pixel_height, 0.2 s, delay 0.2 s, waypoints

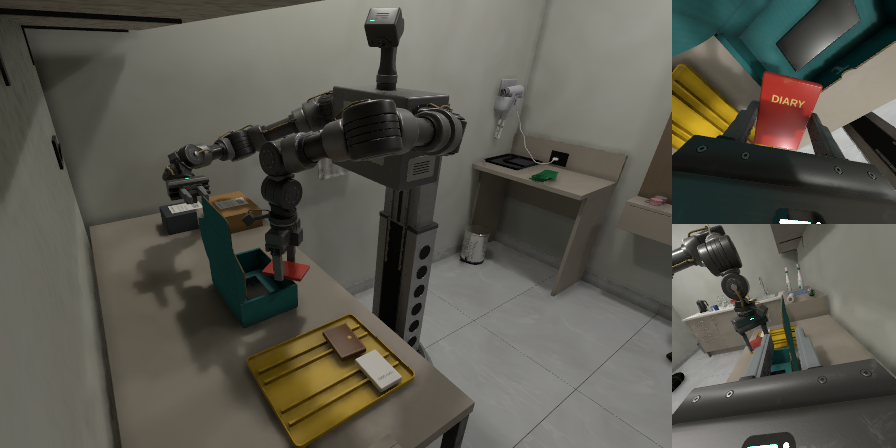R -367 371 923, 57 0 -82, -82 0 -57, 31. L -119 505 791, 0 100 0, 29 0 96, 67. Base. Camera 633, 1 43 90, 100 -2 0

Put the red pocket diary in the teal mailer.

R197197262500500500500 L260256114500573500494 B500500500
